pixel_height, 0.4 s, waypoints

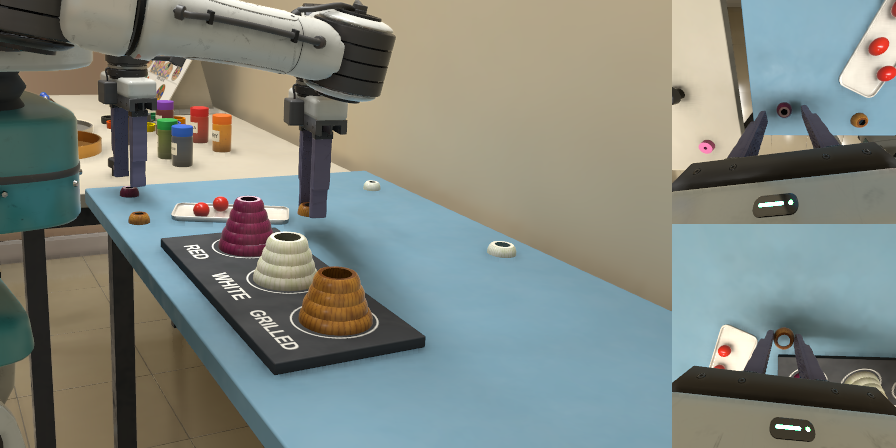R -18 315 1134, 0 100 0, 35 0 -94, 39. L -332 325 1303, -1 100 1, 58 1 -81, 64. Camera 361, 2 29 96, 100 -5 0

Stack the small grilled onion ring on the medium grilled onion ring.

R322194102500500501499 L128173036
